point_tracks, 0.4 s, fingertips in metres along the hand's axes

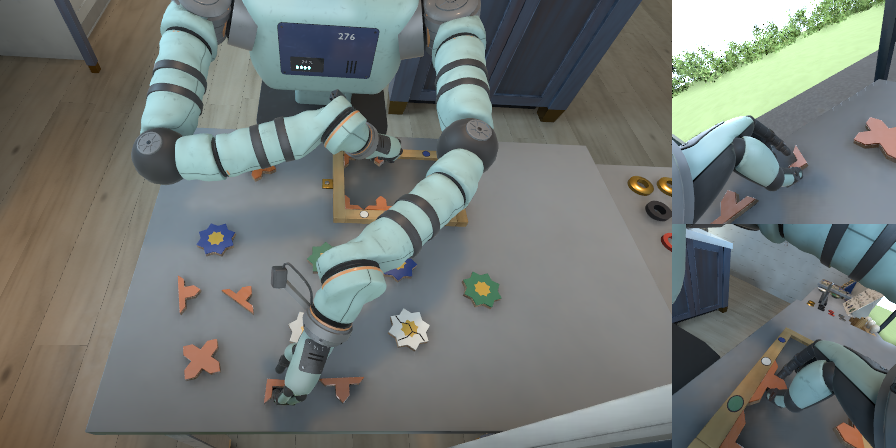R 89 -137 812, -6 17 98, 100 4 6, 7, tips 13 26 104, 14 54 105, 6 38 53. L -81 224 562, -47 47 75, 5 -83 56, 11, tips 13 -23 104, 13 -56 105, 5 -36 62. Base. Camera 1482, 7 -56 -83
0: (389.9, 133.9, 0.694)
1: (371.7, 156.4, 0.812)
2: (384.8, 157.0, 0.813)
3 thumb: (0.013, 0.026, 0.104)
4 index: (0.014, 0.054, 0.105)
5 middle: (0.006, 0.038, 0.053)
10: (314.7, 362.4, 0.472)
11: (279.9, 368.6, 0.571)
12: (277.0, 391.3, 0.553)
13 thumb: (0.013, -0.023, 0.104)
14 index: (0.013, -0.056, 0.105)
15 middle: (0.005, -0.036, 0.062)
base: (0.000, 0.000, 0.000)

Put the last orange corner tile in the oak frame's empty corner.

0: (387.8, 138.4, 0.704)
1: (372.1, 160.1, 0.821)
2: (381.6, 160.6, 0.822)
3 thumb: (0.014, 0.035, 0.102)
4 index: (0.014, 0.046, 0.102)
10: (315.8, 363.7, 0.483)
11: (280.8, 373.0, 0.578)
12: (278.7, 390.1, 0.565)
13 thumb: (0.013, -0.028, 0.104)
14 index: (0.013, -0.052, 0.105)
